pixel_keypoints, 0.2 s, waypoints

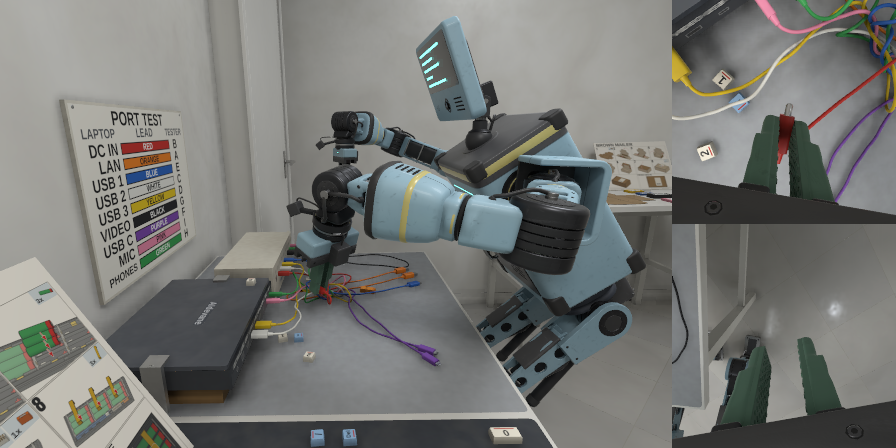R 29 -141 1315, 0 97 23, -33 -22 92, 23. L -33 119 732, -18 86 47, 74 -19 65, 10. Base. Camera 398, -3 -97 -25

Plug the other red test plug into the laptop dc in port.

R507386500 L486525442473607432467614434 B500500500
